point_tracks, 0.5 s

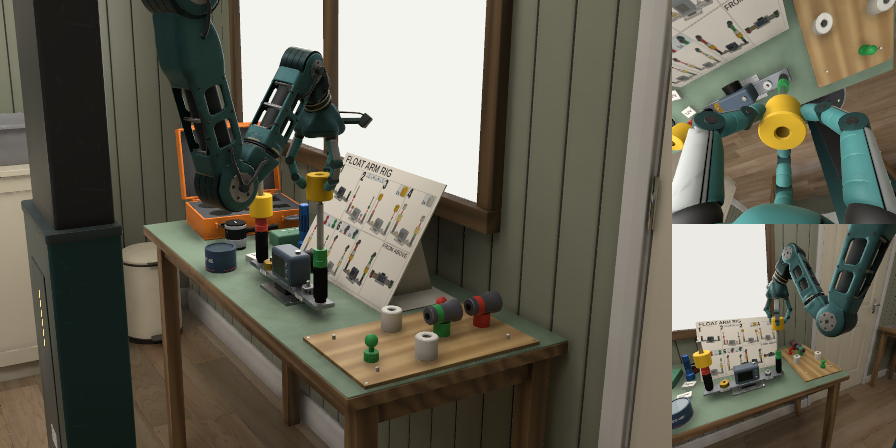R -32 -86 1624, 0 96 27, -43 25 -87, 47, tips 0 -33 152, 27 15 152, -28 16 152. Base. Camera 635, 0 -96 -27
0: (318.4, 120.0, 1.591)
1: (326.1, 176.7, 1.653)
2: (311.2, 183.5, 1.595)
3: (0.000, -0.033, 0.152)
4: (0.027, 0.015, 0.152)
5: (-0.028, 0.016, 0.152)
base: (0.000, 0.000, 0.000)

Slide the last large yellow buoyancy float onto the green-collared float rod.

0: (318.3, 152.2, 1.609)
1: (324.6, 207.9, 1.664)
2: (313.1, 214.0, 1.619)
3: (0.000, -0.022, 0.148)
4: (0.014, 0.009, 0.147)
5: (-0.013, 0.011, 0.147)
base: (0.000, 0.000, -0.001)
